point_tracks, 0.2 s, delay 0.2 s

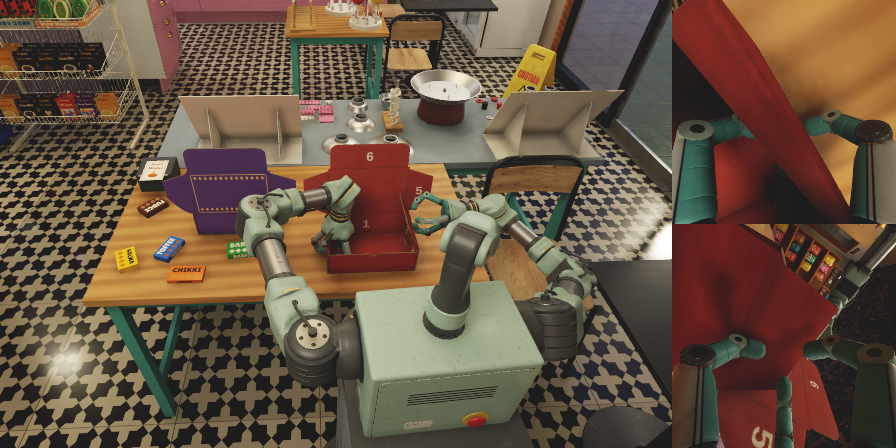R 223 -18 1284, -100 10 -1, -6 -73 -68, 46, tips 0 -31 134, 27 15 133, -27 15 133. L -6 88 1366, -11 74 67, -99 -4 -13, 41, tips 0 32 132, 23 -13 130, -23 -14 130. Base. Camera 985, 1 -74 -67
0: (453.7, 212.9, 1.285)
1: (411.8, 225.3, 1.306)
2: (413.0, 208.3, 1.262)
3: (0.000, -0.031, 0.134)
4: (0.027, 0.015, 0.133)
5: (-0.027, 0.015, 0.133)
10: (337.5, 223.0, 1.285)
11: (323.2, 251.5, 1.362)
12: (342.7, 252.1, 1.369)
13: (0.000, 0.032, 0.132)
14: (0.023, -0.013, 0.130)
15: (-0.023, -0.014, 0.130)
base: (0.000, 0.000, 0.000)

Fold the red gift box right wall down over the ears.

0: (447.8, 209.8, 1.276)
1: (413.6, 233.5, 1.330)
2: (404.9, 219.3, 1.289)
3: (0.000, -0.033, 0.135)
4: (0.028, 0.015, 0.133)
5: (-0.027, 0.016, 0.133)
10: (338.0, 224.8, 1.289)
11: (323.2, 253.1, 1.365)
12: (343.1, 253.8, 1.373)
13: (0.000, 0.029, 0.132)
14: (0.025, -0.014, 0.132)
15: (-0.026, -0.015, 0.132)
